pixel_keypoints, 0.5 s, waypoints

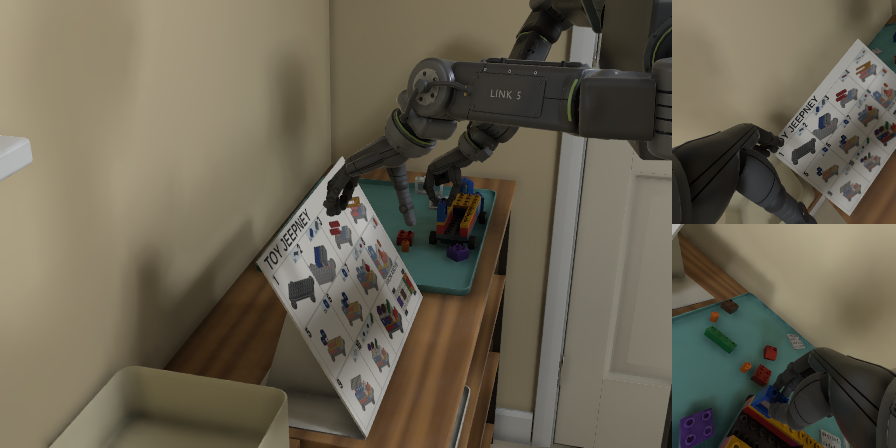R 213 -47 1769, -1 92 40, -94 -15 31, 11, tips 12 25 104, 20 49 106, 5 49 105, -8 36 47, -18 35 43. L 49 -16 1130, 1 91 41, 88 19 -44, 81, tips 13 10 103, 18 -89 104, 3 -90 105, -11 -90 102, -24 -88 86. Base. Camera 1570, -1 -91 -41

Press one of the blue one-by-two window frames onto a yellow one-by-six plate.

R609353504618440503595436504t500491500i500511500m500510500r500500501l500499503 L538346501573490501503469501 B500500500
